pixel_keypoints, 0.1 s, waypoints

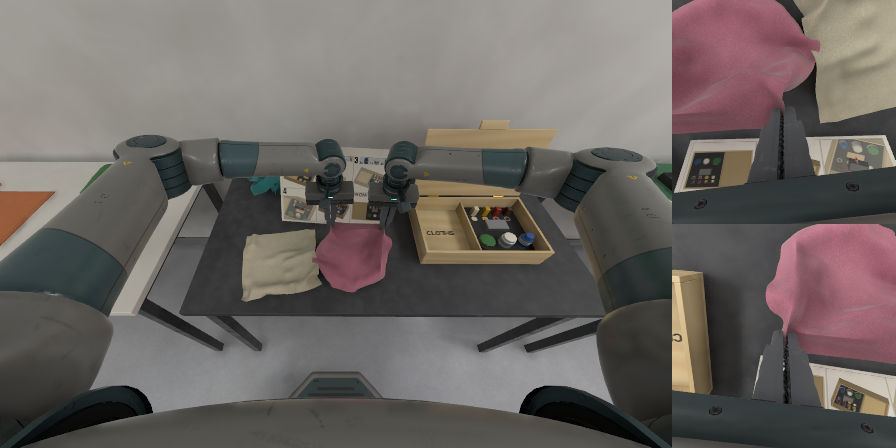R 154 2 765, 0 57 82, -100 -5 4, 3. L -17 -4 769, 0 57 82, -100 2 -2, 2. Base. Head 0 52. Camera 772, 0 -61 -79

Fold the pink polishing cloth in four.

R560460384557502398546501399 L492460377491500395495500395 B500500500 E501500
